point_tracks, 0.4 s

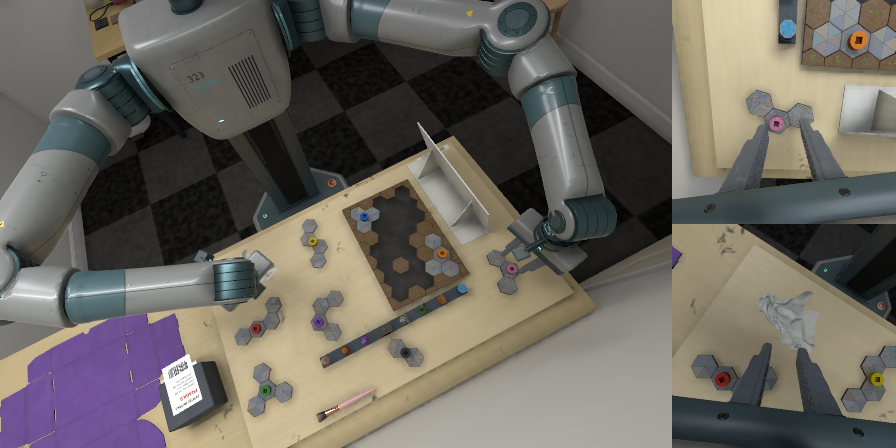R -212 143 786, -13 17 98, 63 -75 22, 34. L 432 87 736, 13 37 92, -58 -72 38, 43. Base. Camera 1700, -14 -38 -91
0: (245.4, 279.1, 0.669)
1: (245.2, 287.1, 0.780)
2: (259.7, 270.5, 0.792)
10: (538.6, 243.3, 0.626)
11: (504.4, 249.2, 0.748)
12: (525.3, 269.1, 0.725)
base: (0.000, 0.000, 0.000)

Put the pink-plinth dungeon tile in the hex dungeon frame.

10: (537.2, 250.6, 0.661)
11: (504.3, 255.9, 0.782)
12: (525.7, 273.8, 0.759)
